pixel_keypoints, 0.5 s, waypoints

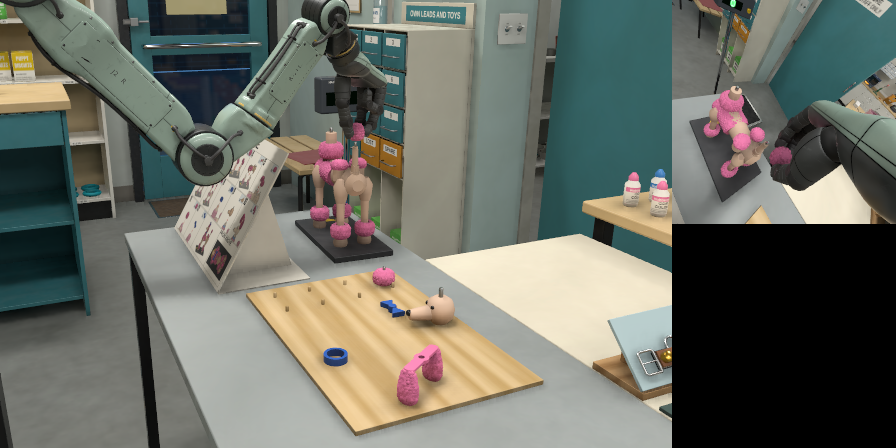R 42 -199 1424, -1 95 31, 63 -23 74, 25, tips 19 33 149, 31 76 150, 8 76 150, -13 51 67. Camera 1327, 0 -95 -32

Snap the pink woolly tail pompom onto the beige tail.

R519268527515355531523352523t502513497i499494498m500494498r500500500
